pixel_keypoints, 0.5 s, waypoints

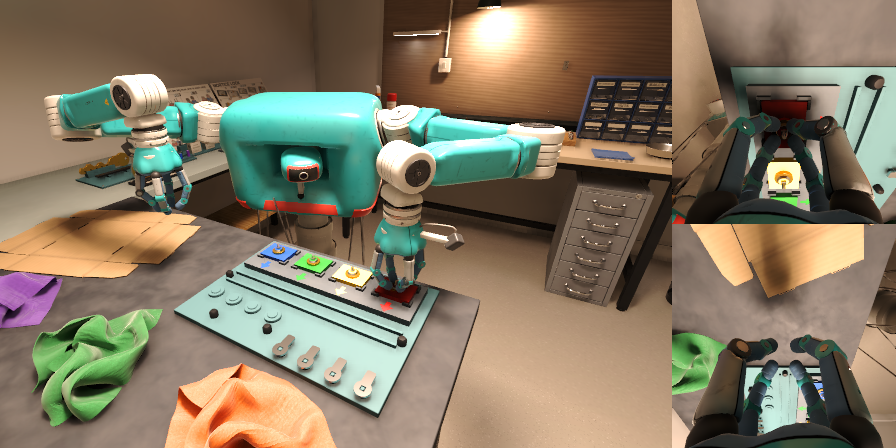R -345 -39 707, 2 89 45, 97 -13 21, 23, tips 0 -19 123, 19 0 123, 0 18 123, -19 0 124. L 109 104 612, 2 89 45, 25 43 -87, 14, tips 0 13 121, 15 0 122, 0 -15 122, -15 0 122. Base. Camera 1221, -3 -89 -46

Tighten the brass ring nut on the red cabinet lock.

R318384498320473498346469500t500500500i500500500m500500500r499500500 L564503506558596517561587496t500484490i472500481m500528480r528500481 B500500500
